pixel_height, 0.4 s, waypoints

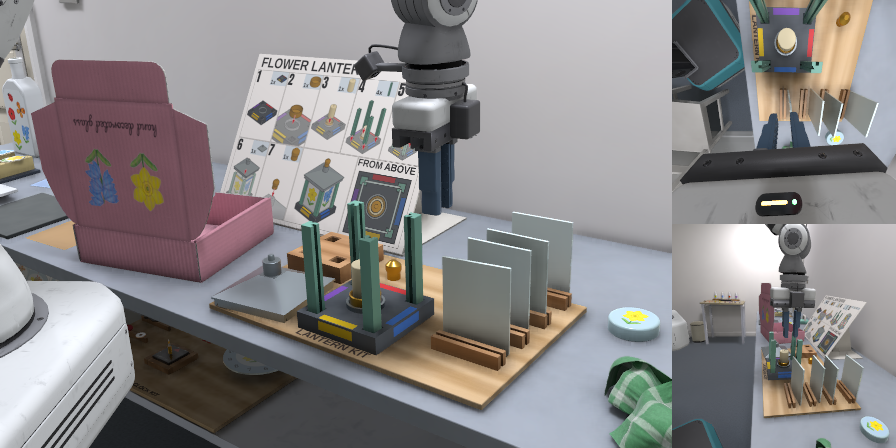R 96 291 827, 0 100 1, 56 -1 83, 17. Base. Camera 488, -2 35 94, 100 6 0

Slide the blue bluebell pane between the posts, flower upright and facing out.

R466232158499496500500 B500500500
